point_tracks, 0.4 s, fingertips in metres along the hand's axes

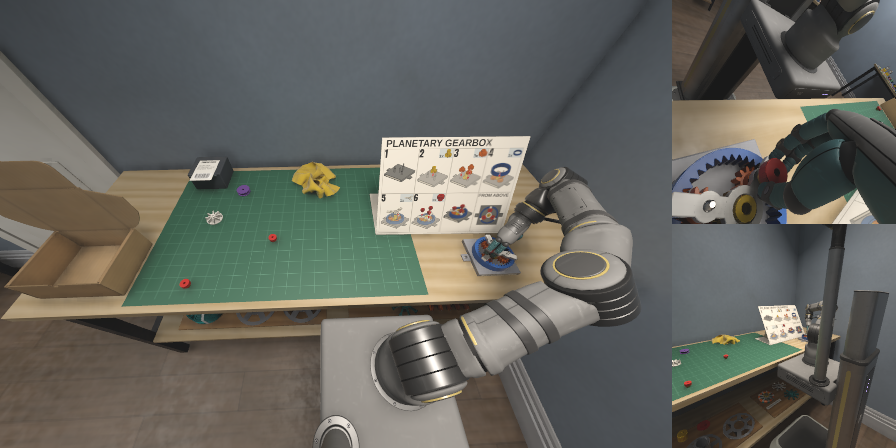R 448 75 635, 0 61 80, -85 42 -32, 19, tips 13 23 104, 20 54 105, 5 54 105. Base. Camera 616, 0 -61 -79
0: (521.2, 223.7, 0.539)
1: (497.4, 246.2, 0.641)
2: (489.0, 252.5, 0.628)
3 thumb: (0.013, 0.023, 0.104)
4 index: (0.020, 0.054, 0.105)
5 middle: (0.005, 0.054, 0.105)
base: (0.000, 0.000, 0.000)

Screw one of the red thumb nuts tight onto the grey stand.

0: (521.3, 224.0, 0.539)
1: (497.5, 249.4, 0.635)
2: (489.4, 249.8, 0.634)
3 thumb: (0.014, 0.034, 0.102)
4 index: (0.019, 0.048, 0.104)
5 middle: (0.005, 0.049, 0.103)
